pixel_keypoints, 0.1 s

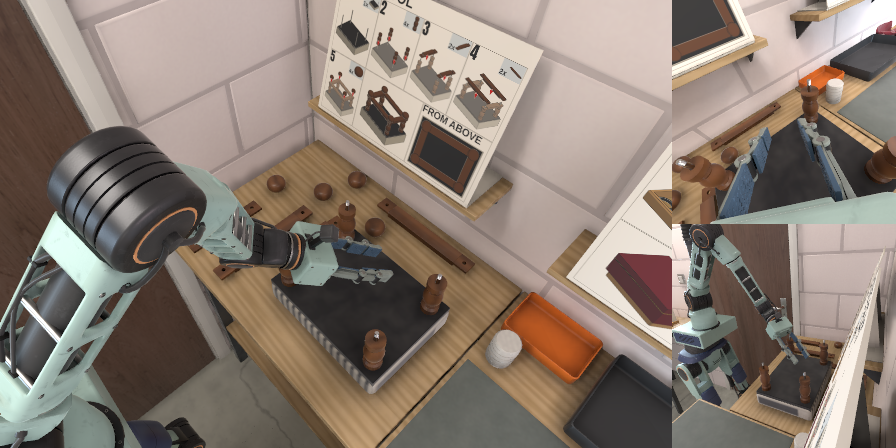R 76 74 880, 80 15 58, 29 75 -60, 48. Base. Camera 924, -1 -62 -79

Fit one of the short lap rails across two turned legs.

R470523520510515526523554528 B500500500
